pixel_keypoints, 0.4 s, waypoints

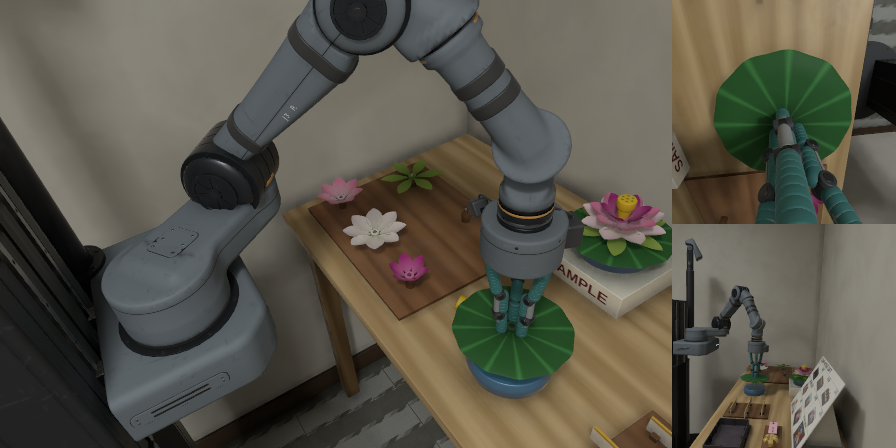R 258 143 718, 15 77 62, -39 62 -68, 16. Base. Camera 699, -15 -77 -62

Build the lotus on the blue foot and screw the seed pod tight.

R681562504675635503672660507 B500500500
